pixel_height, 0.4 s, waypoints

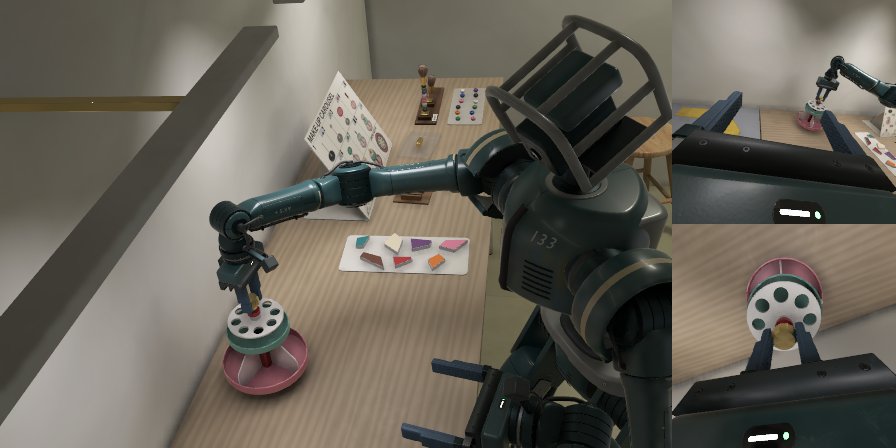R -293 965 1087, 1 100 0, -40 0 -92, 31. L 31 777 643, -90 7 43, 43 0 90, 110. Base. Camera 1171, -7 59 81, 99 12 0

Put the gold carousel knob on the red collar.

R250301204501613499495 L425397394 B500500500
